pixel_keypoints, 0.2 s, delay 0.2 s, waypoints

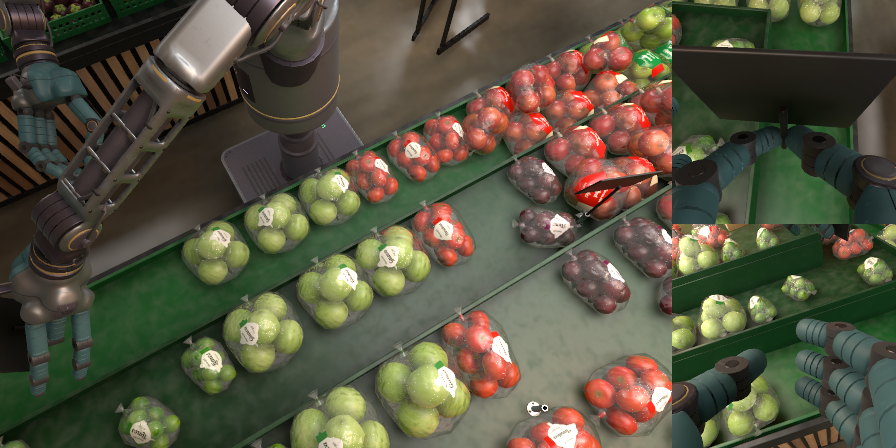R -612 -142 1078, 32 94 8, -95 31 8, 31, tips 0 -34 232, 37 25 235, 0 25 235, -37 25 235. L -604 204 927, -53 60 60, -54 -78 31, 1, tips 0 16 231, 37 -124 232, 0 -13 234, -37 -124 232. Camera 1397, 0 -40 -91

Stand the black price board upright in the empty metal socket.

R223362489250429481236439484t500507498i500496499m500496499r500496499 L239595539224617541230623552t500479490i500500500m500533483r500500500
